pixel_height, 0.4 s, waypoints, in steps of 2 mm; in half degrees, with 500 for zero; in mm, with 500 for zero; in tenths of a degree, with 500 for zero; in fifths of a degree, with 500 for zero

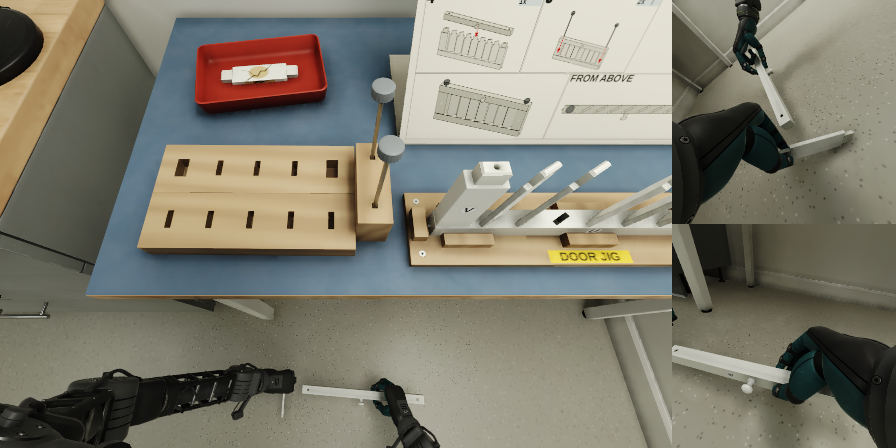R 128 1069 -138, -44 90 4, 4 -2 100, 18, tips 15 29 125, 24 62 126, 5 61 125, -10 44 56. L -168 1095 -106, -3 100 0, -100 -3 3, 0, tips 15 -38 125, 16 -56 126, 6 -44 72, -10 -41 64. Base. Head 16 67. Camera 1158, 0 92 39, 100 0 0

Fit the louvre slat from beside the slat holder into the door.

R375394044500500500485t502529489i497485495m500486493 L281396052500500500500t500498499i500502499m500500500r500500500 B500500500
